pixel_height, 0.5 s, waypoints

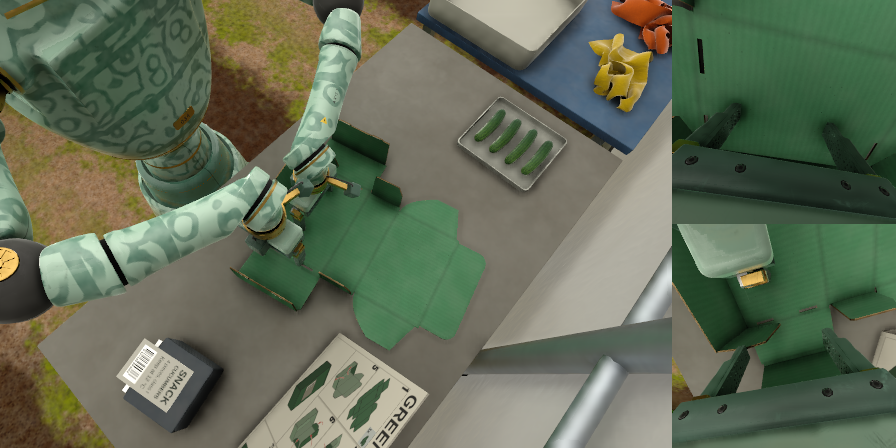R -107 713 232, 2 100 -2, 84 -2 -54, 92. L -41 798 356, 1 100 0, -53 0 -85, 104. Base. Camera 813, 1 93 36, 100 -1 0

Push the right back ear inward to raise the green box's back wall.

R315270104502500503499 L314206006500501500501 B500500500
